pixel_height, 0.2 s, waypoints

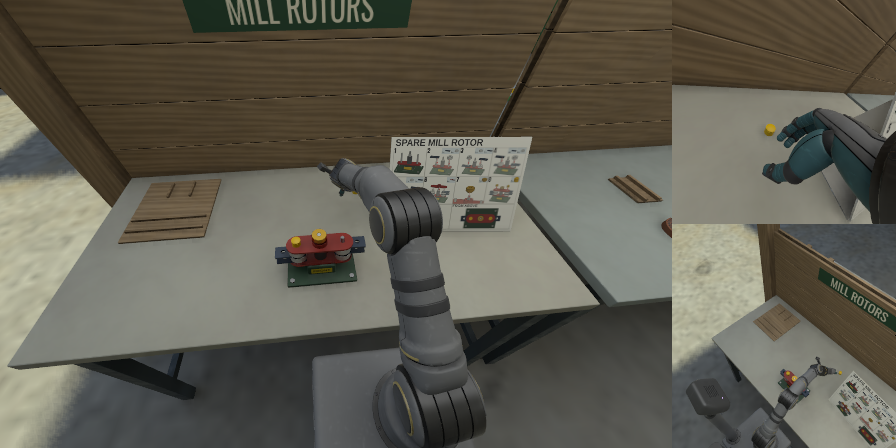R 37 579 661, -27 93 25, 69 0 72, 36, tips 13 15 104, 18 63 106, 3 64 105. Base. Head -6 49. Camera 669, 0 75 66, 100 0 0

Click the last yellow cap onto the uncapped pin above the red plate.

R355184072514520512501t500500500i500500500m500500500 B500500500 E499500
